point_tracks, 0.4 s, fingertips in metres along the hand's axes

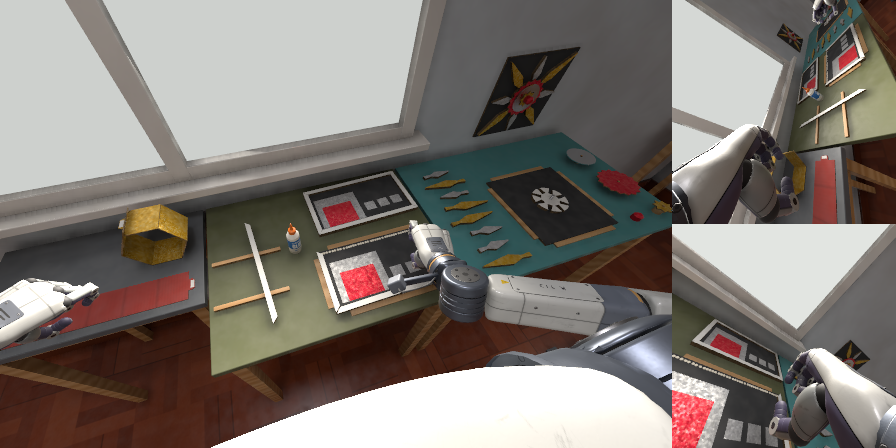R 183 57 663, -2 24 97, -5 -97 23, 15, tips 17 26 106, 17 68 108, 7 43 74, -10 41 66, -21 39 59. L -457 155 494, -12 25 96, -63 73 -27, 15, tips 17 -26 106, 17 -68 107, 7 -43 74, -9 -40 66, -21 -39 59. Base. Camera 726, 0 -62 -78
0: (428.4, 237.5, 0.546)
1: (412.0, 254.0, 0.659)
2: (410.4, 239.6, 0.667)
3 thumb: (0.017, 0.026, 0.106)
4 index: (0.017, 0.068, 0.108)
5 middle: (0.007, 0.043, 0.074)
6 ring: (-0.010, 0.041, 0.066)
7 little: (-0.021, 0.039, 0.059)
10: (12.7, 314.5, 0.379)
11: (71.2, 317.8, 0.489)
12: (88.3, 301.9, 0.499)
13 thumb: (0.017, -0.026, 0.106)
14 index: (0.017, -0.068, 0.107)
15 middle: (0.007, -0.043, 0.074)
16 ring: (-0.009, -0.040, 0.066)
17 little: (-0.021, -0.039, 0.059)
base: (0.000, 0.000, 0.000)

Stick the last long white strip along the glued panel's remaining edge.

0: (428.8, 237.5, 0.547)
1: (412.3, 254.0, 0.659)
2: (410.6, 239.6, 0.667)
4 index: (0.017, 0.069, 0.108)
6 ring: (-0.010, 0.040, 0.065)
10: (13.5, 314.0, 0.379)
11: (71.7, 317.5, 0.489)
12: (88.9, 301.5, 0.499)
14 index: (0.018, -0.067, 0.108)
16 ring: (-0.010, -0.040, 0.066)
17 little: (-0.021, -0.040, 0.059)
base: (0.000, -0.055, 0.001)
